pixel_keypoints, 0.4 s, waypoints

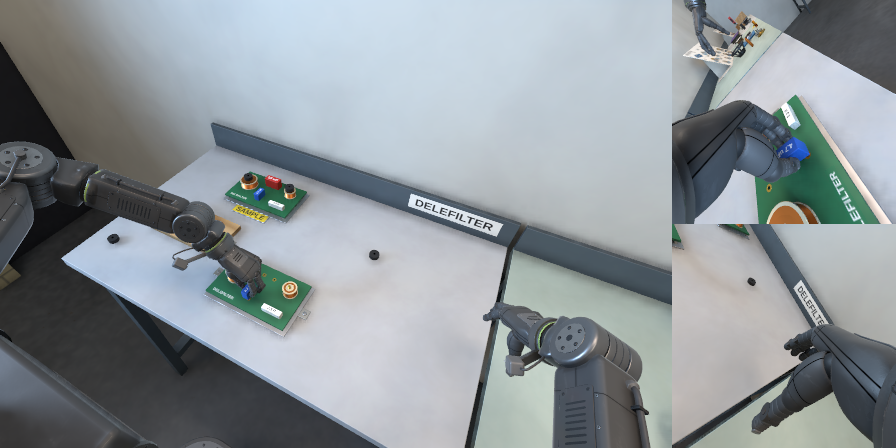R 291 210 609, -3 69 72, -5 -72 69, 81, tips 13 -10 103, 18 89 104, 3 90 105, -11 90 102, -24 88 86. L -201 151 793, 3 68 73, -91 -28 30, 13, tips 13 -25 104, 20 -50 106, 6 -51 105, -9 -36 47, -19 -35 43. Base. Camera 731, 2 -69 -72

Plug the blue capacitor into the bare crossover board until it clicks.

R690623500 L400550505409595502417599507t502488497i499507498m499505498r500500500l500500500 B500500500
